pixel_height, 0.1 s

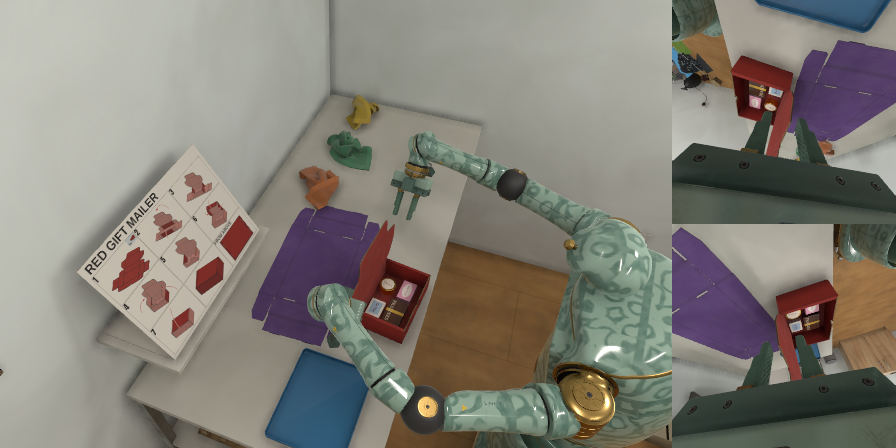R 196 1090 1025, -25 83 -49, 86 -4 -51, 33. L 31 1091 698, 25 84 48, -92 5 39, 34. Base. Camera 1296, 0 74 67, 100 0 0

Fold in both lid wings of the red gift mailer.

R398213203499494505500 L347303202505506502500 B500500500
